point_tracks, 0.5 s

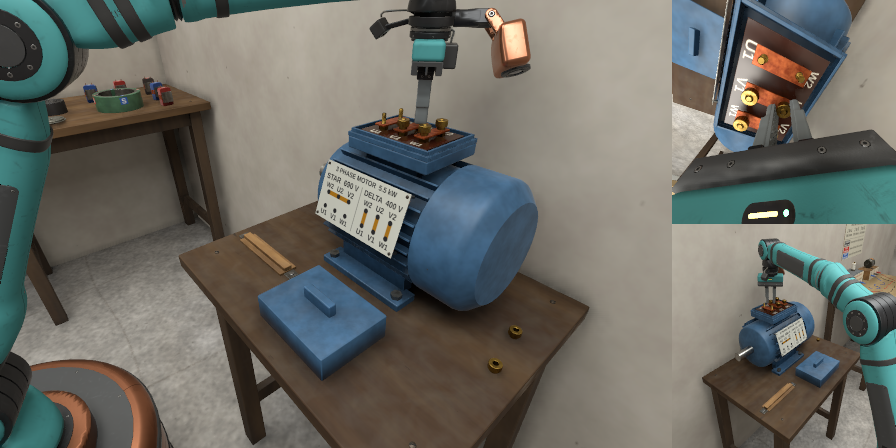R 150 -192 662, 1 85 52, 20 -51 83, 18. Base. Camera 489, -1 -86 -52
0: (428.6, 37.2, 0.600)
1: (420.2, 116.2, 0.646)
2: (420.6, 110.4, 0.678)
base: (0.000, 0.000, 0.000)

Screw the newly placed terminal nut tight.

0: (428.0, 37.6, 0.600)
1: (414.7, 113.8, 0.662)
2: (425.8, 113.2, 0.664)
